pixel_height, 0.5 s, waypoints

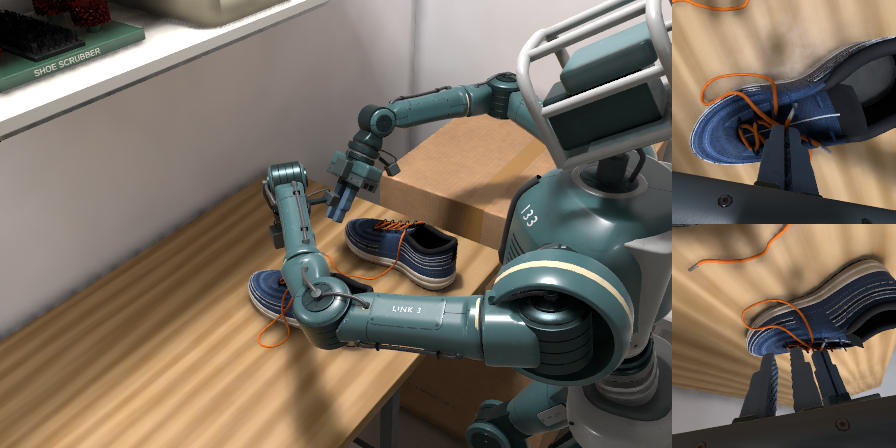R -23 757 1111, -42 80 -43, 61 -10 -79, 14. L -91 804 991, 6 100 2, 34 0 -94, 3. Base. Camera 919, -2 57 82, 100 3 0

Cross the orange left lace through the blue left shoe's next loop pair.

L302270113486487528497 B500500500
